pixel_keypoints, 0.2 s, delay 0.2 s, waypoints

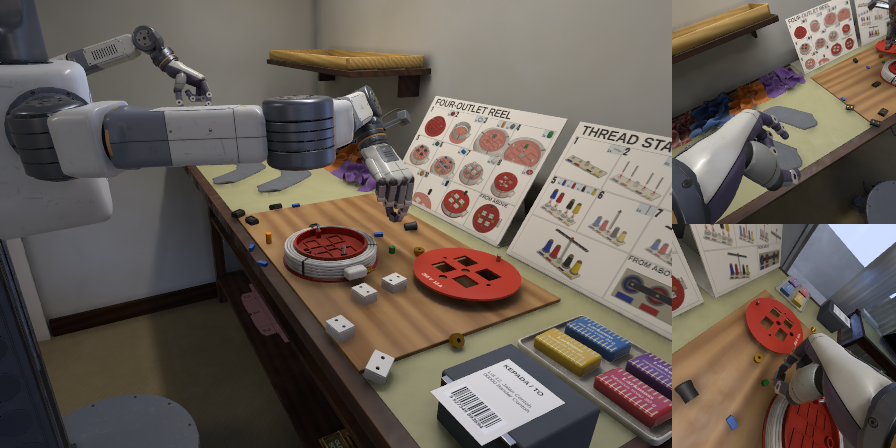R 118 -22 898, 1 92 39, 53 33 -78, 3, tips 15 34 124, 15 61 125, 7 44 64, -9 41 57, -21 40 52. L -403 -332 1276, 10 99 3, -95 11 -31, 27, tips 15 -14 124, 21 -77 125, 6 -34 76, -9 -32 67, -20 -34 61. Base. Camera 1225, 0 -92 -39

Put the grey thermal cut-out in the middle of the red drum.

R510402470508489470512494474t501508498i501492498m500501499r499503498l500501499 L355263500350326499370326501t499500500i500500500m500500500r500501501l501500501 B500500500
